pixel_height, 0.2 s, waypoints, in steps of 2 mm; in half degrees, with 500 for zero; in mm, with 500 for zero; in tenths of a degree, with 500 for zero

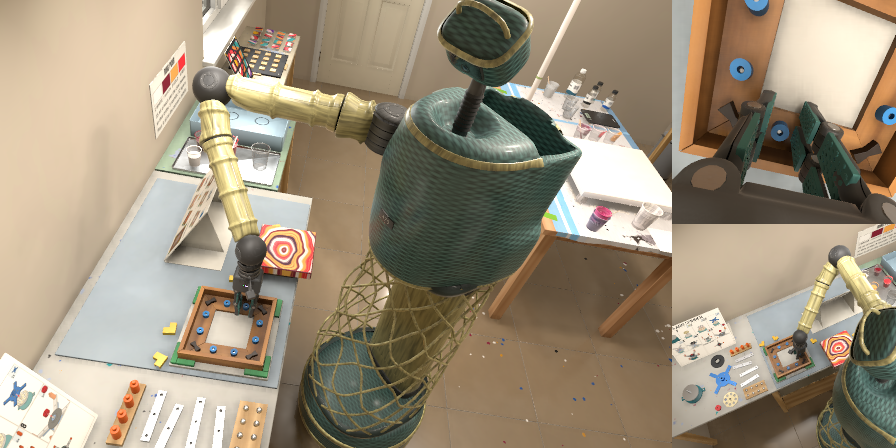R -85 1212 867, -2 99 -12, -100 -1 8, 29. Base. Camera 2067, 11 68 72, 99 -16 0

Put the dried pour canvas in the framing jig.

R245301439500501500500 B500500500
